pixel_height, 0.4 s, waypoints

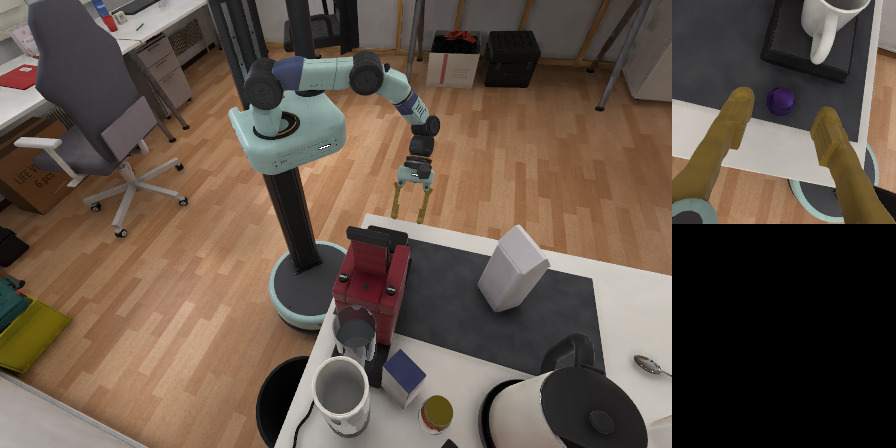R 128 642 550, -22 74 -63, -95 -1 32, 49. Camera 726, -7 77 64, 100 9 0

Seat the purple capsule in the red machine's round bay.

R400236033501504499500
